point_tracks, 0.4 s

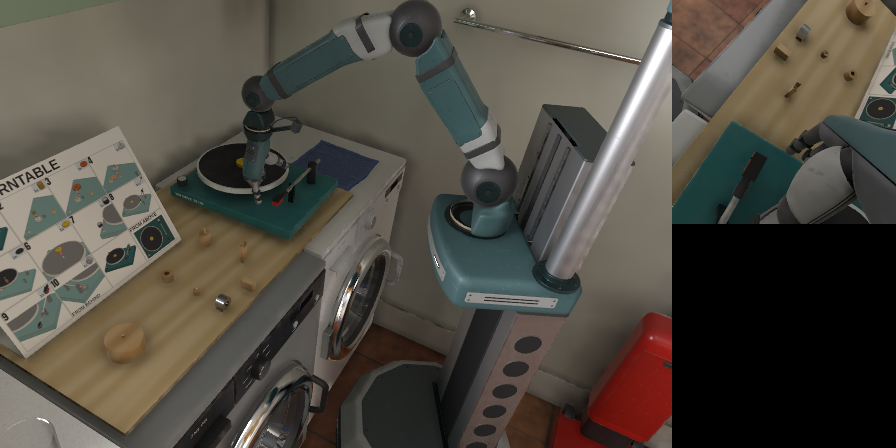R -161 -105 1234, 25 36 90, -54 82 -18, 65, tips 22 -7 125, 16 104 124, 6 43 77. Base. Camera 1678, 9 -79 -60
0: (249.7, 157.0, 1.126)
1: (279.3, 166.6, 1.241)
2: (259.7, 194.5, 1.226)
3: (0.022, -0.007, 0.125)
4: (0.016, 0.104, 0.124)
5: (0.006, 0.043, 0.077)
base: (0.000, 0.000, 0.000)

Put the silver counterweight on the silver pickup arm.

0: (249.2, 156.5, 1.122)
1: (278.4, 167.0, 1.237)
2: (259.8, 193.4, 1.223)
3: (0.015, -0.003, 0.124)
4: (0.015, 0.091, 0.126)
5: (0.006, 0.044, 0.074)
